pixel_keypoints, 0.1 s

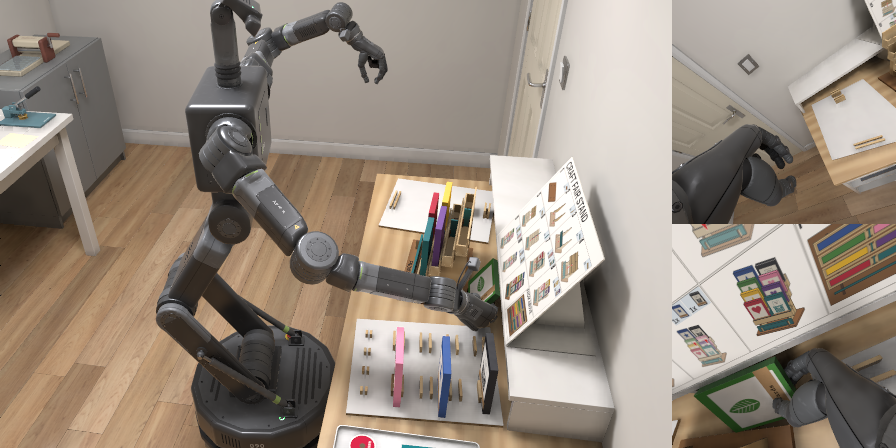R 374 202 1596, 23 -6 97, 78 61 -15, 12, tips 15 35 124, 23 60 125, 7 62 125, -10 40 60, -21 40 54. L 117 -473 2027, 1 82 57, -100 0 3, 16, tips 15 -31 124, 24 -62 126, 6 -63 125, -10 -40 66, -21 -39 60. Base. Camera 1128, -1 -82 -57

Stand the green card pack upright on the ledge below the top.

R642629500640612499646619500t504525490i498488495m499488495r500501497l500501498 L535228500530283500539283500t500500500r500500500l500501500 B500500500
